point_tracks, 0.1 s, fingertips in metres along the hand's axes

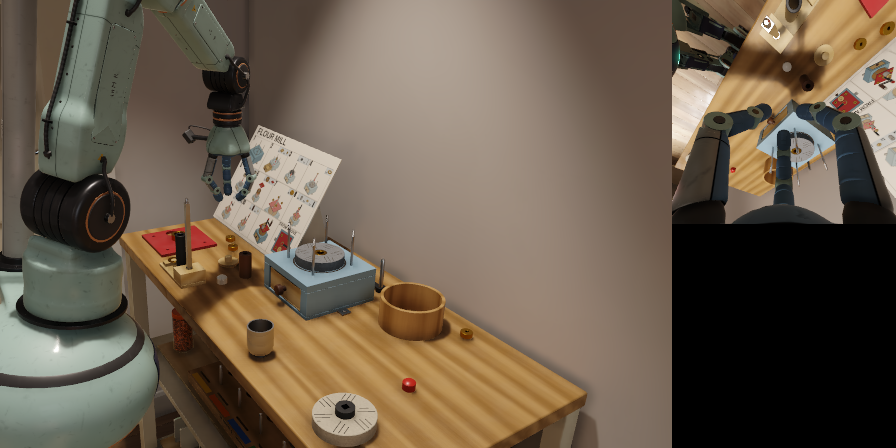R -231 -67 1295, -5 93 36, 71 -23 67, 32, tips 0 -25 147, 21 12 146, -20 11 146. Base. Camera 641, 5 -93 -36
0: (226.9, 137.2, 1.251)
1: (217.9, 194.2, 1.277)
2: (238.0, 189.5, 1.312)
3 thumb: (0.000, -0.025, 0.147)
4 index: (0.021, 0.012, 0.146)
5 middle: (-0.020, 0.011, 0.146)
base: (0.000, 0.000, 0.000)

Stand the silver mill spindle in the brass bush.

0: (208.3, 129.4, 1.248)
1: (203.2, 185.8, 1.281)
2: (215.3, 183.1, 1.303)
3 thumb: (0.000, -0.020, 0.144)
4 index: (0.012, 0.007, 0.143)
5 middle: (-0.011, 0.007, 0.143)
